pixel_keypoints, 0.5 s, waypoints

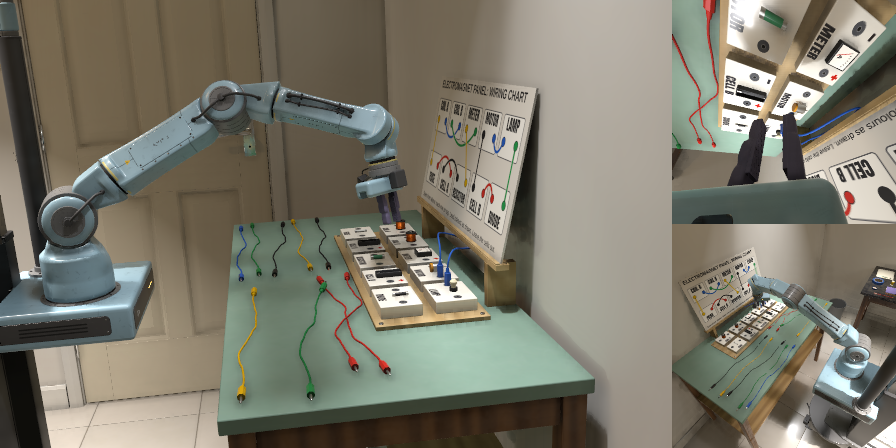R 126 -17 1468, 22 97 8, 72 -22 66, 21. Base. Camera 1304, -6 -97 -25

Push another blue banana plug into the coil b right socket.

R505397568495472597509468590
